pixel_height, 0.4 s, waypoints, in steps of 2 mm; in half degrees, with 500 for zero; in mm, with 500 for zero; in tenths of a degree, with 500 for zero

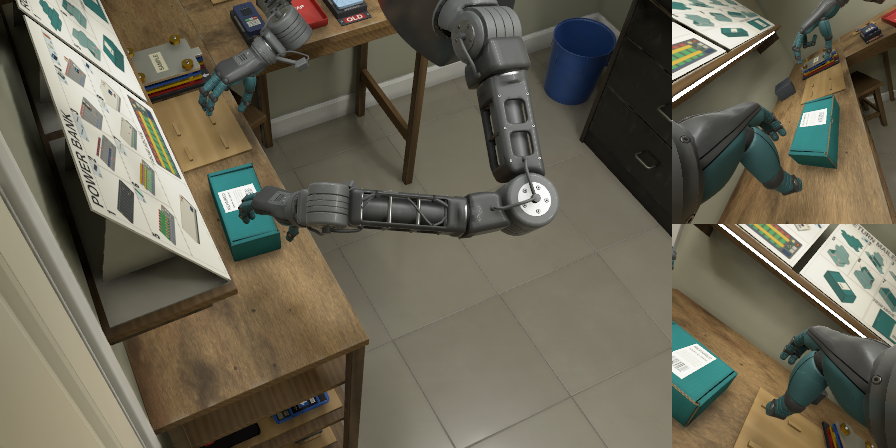R -239 1135 1179, -37 90 -22, -77 -43 -47, 70, tips 15 4 124, 24 89 126, 6 89 126, -10 41 66. L -120 1151 873, -17 98 11, 80 21 -56, 70, tips 15 -4 124, 21 -89 125, 4 -89 125, -13 -90 121. Base. Camera 2110, 0 80 60, 100 0 0

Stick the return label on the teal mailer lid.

done
